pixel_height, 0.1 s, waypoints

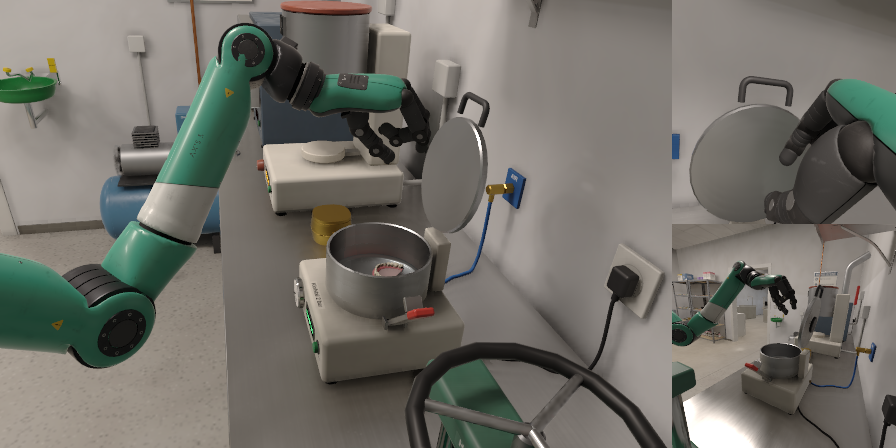R 111 253 711, 49 83 28, 86 -41 -29, 19, tips 22 31 153, 23 85 155, 8 55 93. Camera 616, 2 48 88, 100 -3 0

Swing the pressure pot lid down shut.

R415112418482486489499t500500499i500500500m501499499
